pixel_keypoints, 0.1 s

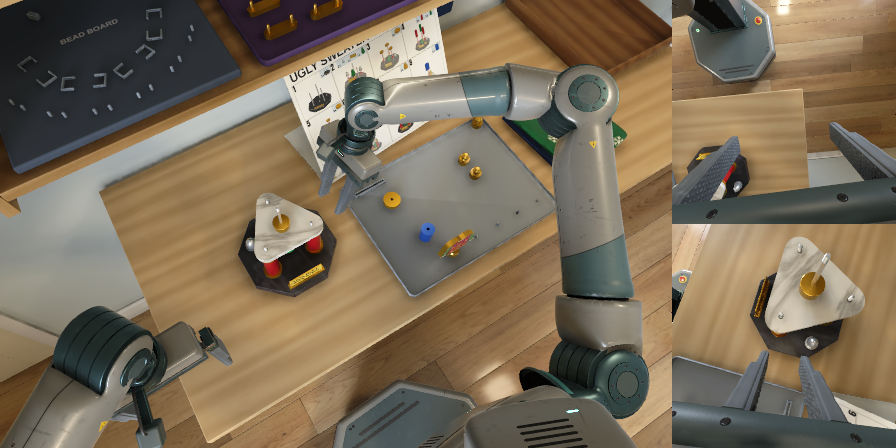R -7 -52 1016, -22 58 79, -63 -70 33, 44. L -225 235 712, 1 42 91, -84 50 -23, 128. Base. Camera 1054, -1 -42 -91

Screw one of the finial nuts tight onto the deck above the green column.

R511404505508476505488446505 L319719499 B500500500
